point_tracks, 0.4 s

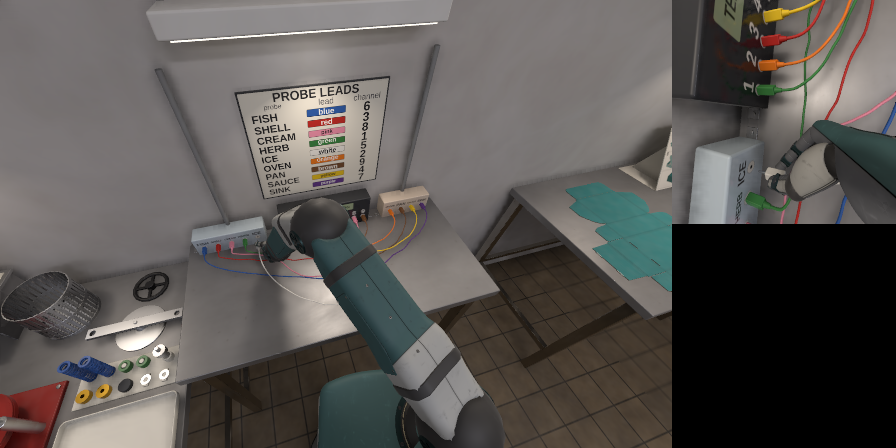R -275 80 961, -81 -16 57, 43 50 75, 1, tips 16 35 125, 16 57 126, 7 45 62. Base. Head 0 48. Camera 1661, 0 -67 -74
0: (282.1, 252.7, 0.894)
1: (257.1, 244.0, 0.954)
2: (260.8, 246.5, 0.969)
3: (0.016, 0.035, 0.125)
4: (0.016, 0.057, 0.126)
5: (0.007, 0.045, 0.062)
base: (0.000, 0.000, 0.000)
head: (-0.009, 0.839)

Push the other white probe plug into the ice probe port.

0: (281.6, 251.6, 0.895)
1: (257.4, 242.4, 0.957)
2: (260.9, 245.0, 0.972)
3: (0.017, 0.052, 0.119)
4: (0.019, 0.040, 0.119)
5: (0.007, 0.045, 0.063)
head: (-0.009, 0.837)
